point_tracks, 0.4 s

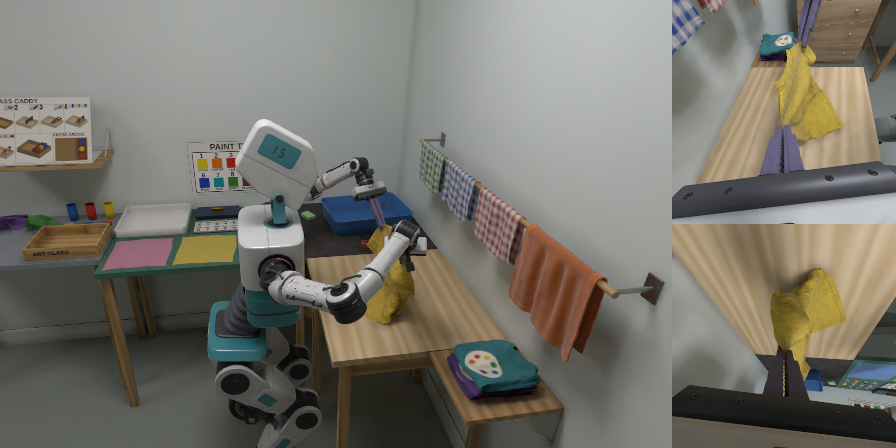R 229 122 1558, 11 37 92, -99 -2 12, 4. L 179 2 1799, 34 92 -19, -88 24 -40, 2. Base. Camera 1024, 2 -90 -44
0: (404.0, 247.5, 1.447)
1: (406.4, 259.2, 1.556)
2: (399.3, 259.0, 1.559)
10: (370.2, 195.5, 1.822)
11: (378.5, 224.2, 1.795)
12: (383.4, 222.8, 1.804)
base: (0.000, 0.000, 0.000)

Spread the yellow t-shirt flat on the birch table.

0: (419.8, 260.2, 1.487)
1: (421.4, 272.4, 1.593)
2: (415.5, 272.4, 1.596)
10: (384.5, 207.9, 1.852)
11: (393.1, 236.5, 1.832)
12: (397.3, 235.1, 1.839)
